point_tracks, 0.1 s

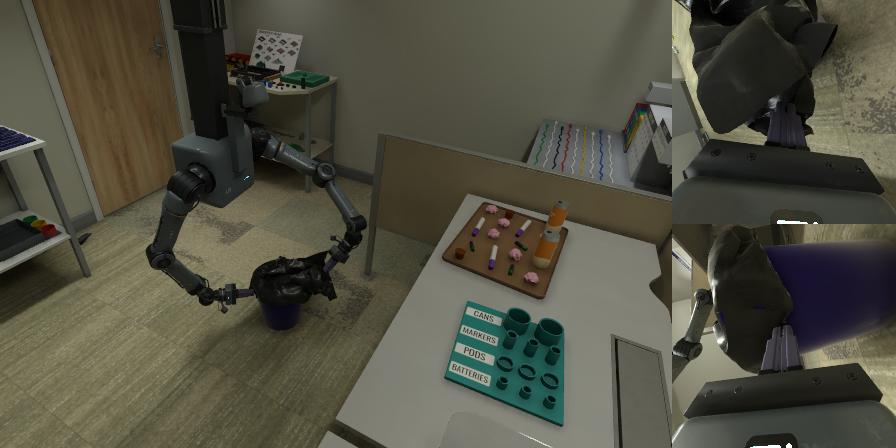R -411 333 1945, 95 -4 31, -14 84 53, 2. L -46 220 1939, -62 77 15, 63 39 67, 2. Base. Camera 1581, 4 -83 -56
0: (224.9, 293.8, 1.908)
1: (250.5, 289.9, 1.939)
2: (250.4, 293.2, 1.950)
10: (340.9, 249.7, 1.921)
11: (326.9, 269.1, 1.946)
12: (324.0, 267.7, 1.932)
base: (0.000, 0.000, 0.000)

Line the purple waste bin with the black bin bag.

0: (224.9, 293.7, 1.908)
1: (250.5, 289.9, 1.940)
2: (250.4, 293.0, 1.950)
10: (335.8, 244.7, 1.894)
11: (322.9, 264.6, 1.927)
12: (319.9, 263.5, 1.914)
